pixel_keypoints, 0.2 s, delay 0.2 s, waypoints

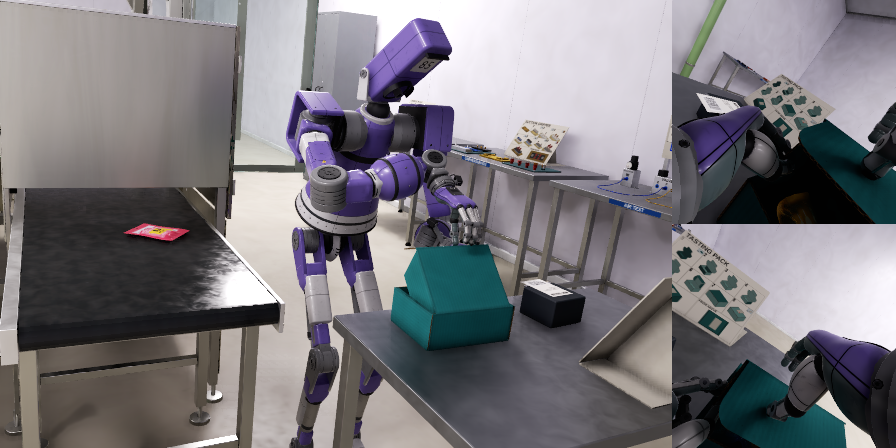R 318 39 1487, 5 100 -3, 43 -5 -90, 60, tips 15 9 125, 21 84 125, 4 84 125, -13 85 122. L 374 128 1539, 5 53 -85, -100 6 -2, 1, tips 16 -35 124, 24 -53 126, 7 -50 125, -10 -43 56. Base. Camera 612, 9 -96 -26

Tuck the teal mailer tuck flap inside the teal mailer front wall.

R624450500618523498636521502m500500500r500500500 L633533500642573500648573500t500501500i500499500m500499500r500500500 B500500500
